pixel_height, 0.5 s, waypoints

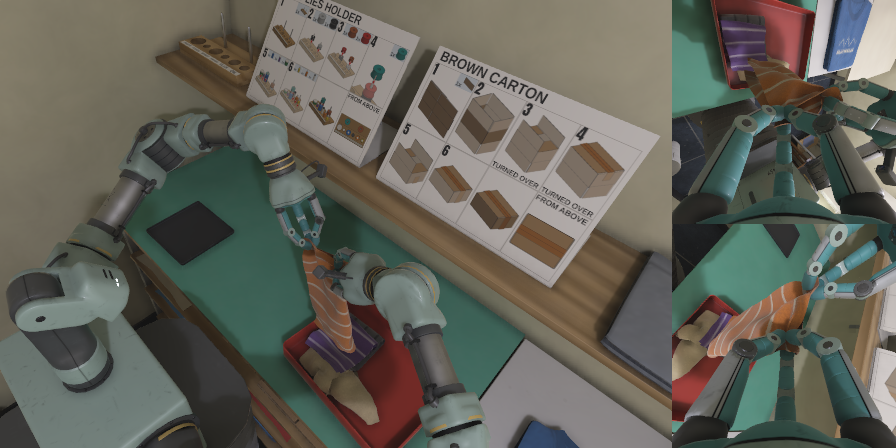R 50 667 527, -36 65 67, 59 -40 70, 1, tips 0 -5 148, 7 6 146, -7 9 148. L -12 661 600, 39 83 -40, 87 -47 -14, 0, tips 0 7 148, 5 -3 148, -9 -5 149. Base. Camera 1043, 4 71 70, 100 -6 0

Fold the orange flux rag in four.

R341272373505500503538t500530479i469480472m533476469 L309238391507501508544t500470479i467520468m538522466 B500499500
